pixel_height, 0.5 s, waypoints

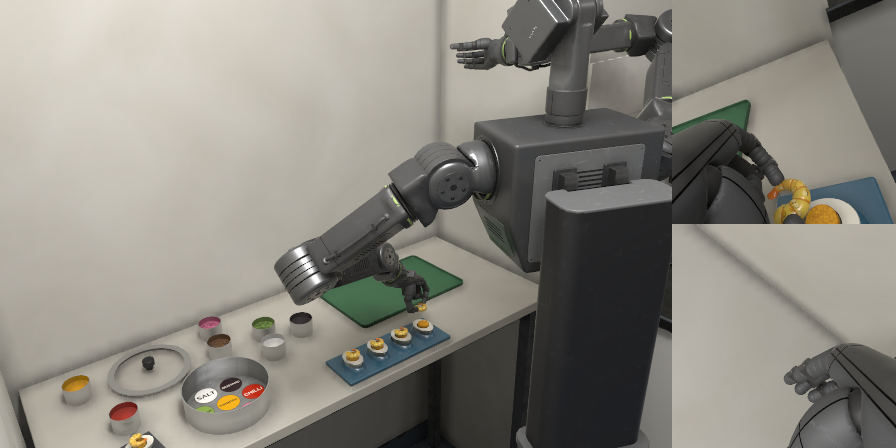R 273 216 1468, -94 2 34, 33 25 91, 81, tips 13 -10 103, 18 89 104, 3 90 105, -11 90 102, -24 88 86. L 162 800 1277, 21 96 -16, -58 0 -81, 14, tips 14 -20 91, 14 -57 91, 5 -37 54, -9 -35 48, -18 -35 43. Base. Camera 871, -2 40 91, 100 6 0

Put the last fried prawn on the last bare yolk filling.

R457048655 L423314060500523500486t500498499i501504499m500500500r500500500l501501501 B500500500
